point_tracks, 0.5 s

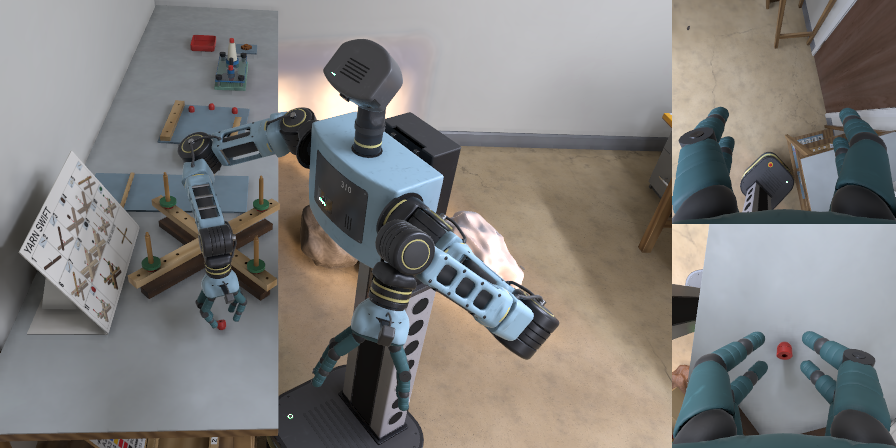R -277 223 1525, -3 84 54, -90 22 -38, 38, tips 19 -27 131, 19 27 131, -19 27 131, -19 -27 131. L 38 241 935, -27 94 19, -96 -27 -3, 112, tips 19 66 131, 19 -66 131, -19 -66 131, -19 66 131. Base. Camera 1196, 7 -79 -61
0: (218.1, 275.2, 1.460)
1: (233.2, 311.1, 1.536)
2: (210.3, 317.5, 1.514)
3: (0.019, -0.027, 0.131)
4: (0.019, 0.027, 0.131)
5: (-0.019, 0.027, 0.131)
6: (-0.019, -0.027, 0.131)
10: (383.4, 310.3, 0.913)
11: (318.0, 372.0, 0.933)
12: (402.3, 395.3, 0.937)
13: (0.019, 0.066, 0.131)
14: (0.019, -0.066, 0.131)
15: (-0.019, -0.066, 0.131)
16: (-0.019, 0.066, 0.131)
base: (0.000, 0.000, 0.000)

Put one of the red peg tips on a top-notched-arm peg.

0: (219.0, 287.6, 1.483)
1: (233.1, 322.6, 1.558)
2: (210.9, 328.5, 1.537)
3: (0.019, -0.025, 0.131)
4: (0.019, 0.024, 0.131)
5: (-0.019, 0.024, 0.131)
6: (-0.019, -0.025, 0.131)
10: (383.3, 310.3, 0.913)
11: (317.9, 372.0, 0.933)
12: (402.3, 395.3, 0.937)
